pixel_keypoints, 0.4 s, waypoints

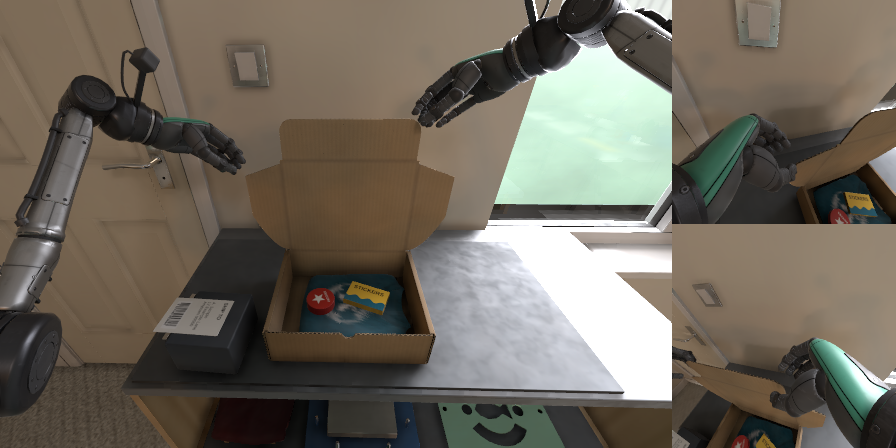R 150 -186 489, -70 59 41, 3 -54 84, 34, tips 15 22 125, 21 71 125, 4 71 125, -13 72 122, -28 74 109. L -198 -115 556, 70 62 36, -5 55 -84, 27, tips 16 -28 123, 21 -68 125, 5 -71 125, -12 -72 122, -27 -74 109. Base. Camera 1302, -1 -84 -55

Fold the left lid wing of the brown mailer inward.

R651248499590341494583329503t500500499i500500500m500499500r500500500l501501500 L349350510399425506409409516t499506501i500497501m500499501r500500500l500500500 B500500500
